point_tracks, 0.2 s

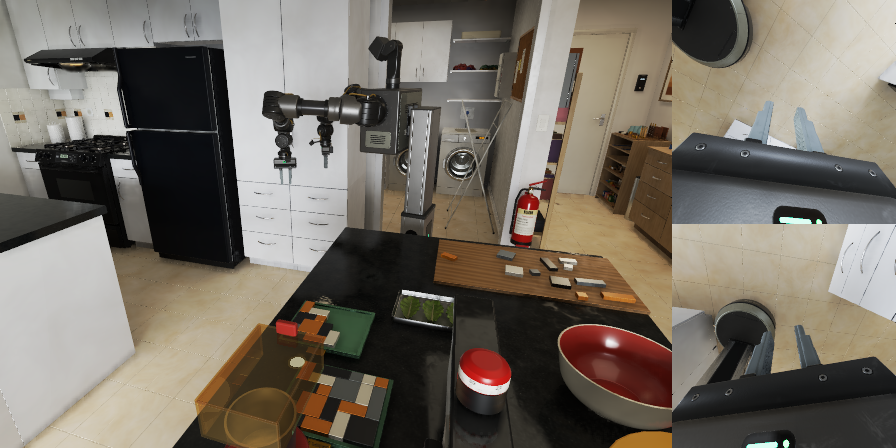R -62 -351 2233, 0 93 37, -6 -37 93, 30. L -253 -214 1885, 0 93 36, -100 2 -5, 30. Base. Camera 1496, 0 -93 -36
0: (324.5, 144.5, 2.189)
1: (324.9, 165.5, 2.210)
2: (324.6, 163.7, 2.256)
10: (284.0, 157.3, 1.842)
11: (280.3, 180.9, 1.884)
12: (290.1, 180.8, 1.887)
base: (0.000, 0.000, 0.000)

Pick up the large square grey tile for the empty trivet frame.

0: (324.0, 144.6, 2.188)
1: (324.4, 165.7, 2.209)
2: (324.2, 163.8, 2.255)
10: (283.4, 157.5, 1.841)
11: (279.8, 181.2, 1.883)
12: (289.6, 181.0, 1.886)
base: (-0.007, 0.000, -0.010)
